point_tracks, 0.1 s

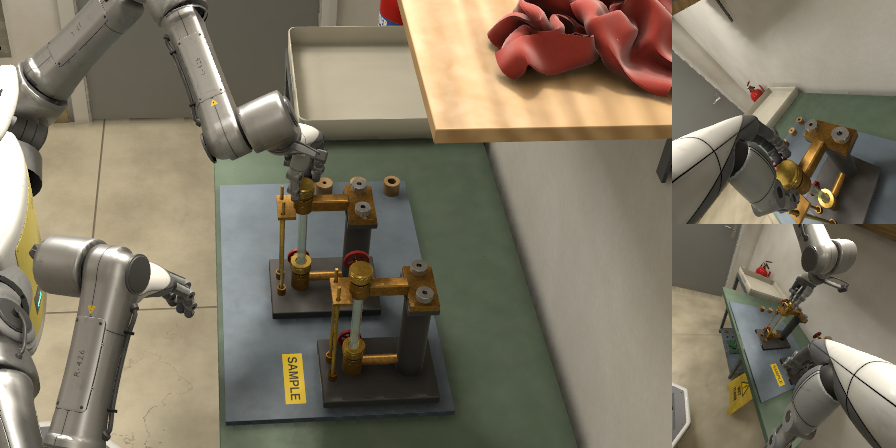R -280 144 1546, -5 73 68, 70 -46 55, 104, tips 9 -10 133, 25 112 135, 7 113 135, -11 113 131. L -54 -69 1814, -4 73 68, -38 62 -69, 44, tips 14 -21 134, 26 -81 136, 7 -81 136, -11 -43 71. Base. Camera 1472, 5 -73 -68
0: (136.3, 264.0, 1.464)
1: (107.8, 344.3, 1.512)
2: (175.7, 300.7, 1.579)
3: (0.009, -0.010, 0.133)
4: (0.025, 0.112, 0.135)
5: (0.007, 0.113, 0.135)
6: (-0.011, 0.113, 0.131)
10: (305.0, 127.0, 1.732)
11: (295.7, 194.1, 1.792)
12: (310.6, 171.8, 1.836)
13: (0.014, -0.021, 0.134)
14: (0.026, -0.081, 0.136)
15: (0.007, -0.081, 0.136)
16: (-0.011, -0.043, 0.071)
base: (0.000, 0.000, 0.000)

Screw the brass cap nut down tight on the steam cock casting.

0: (136.2, 263.8, 1.464)
1: (107.7, 344.0, 1.512)
2: (175.6, 300.4, 1.580)
10: (304.9, 127.1, 1.731)
11: (296.4, 194.2, 1.791)
12: (309.3, 171.0, 1.836)
13: (0.013, -0.021, 0.134)
